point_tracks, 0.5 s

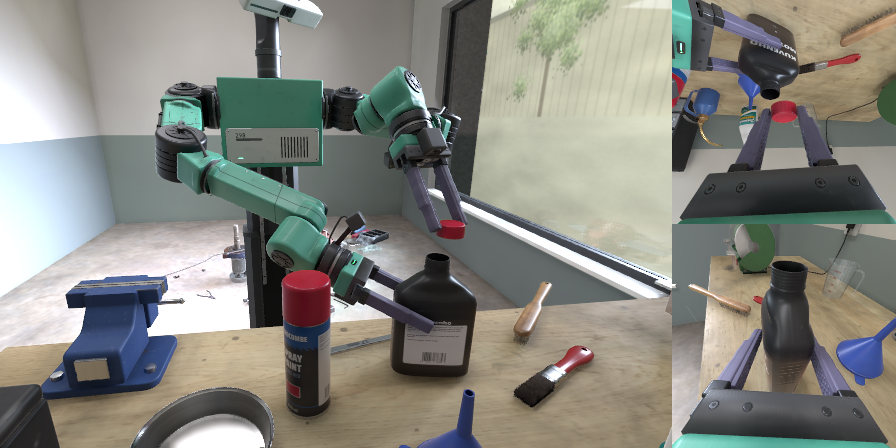R 134 132 536, 89 43 -12, -26 27 -93, 64. L 161 -4 517, 26 92 -29, 90 -12 43, 39. Camera 375, 1 -96 -28
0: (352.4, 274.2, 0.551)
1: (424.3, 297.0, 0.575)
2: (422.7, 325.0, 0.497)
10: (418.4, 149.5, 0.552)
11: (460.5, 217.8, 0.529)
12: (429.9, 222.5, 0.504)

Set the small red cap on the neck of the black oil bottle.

0: (362.7, 269.2, 0.569)
1: (432.0, 292.2, 0.591)
2: (431.7, 316.6, 0.518)
10: (418.7, 149.4, 0.551)
11: (451.3, 219.2, 0.521)
12: (440.8, 220.8, 0.512)
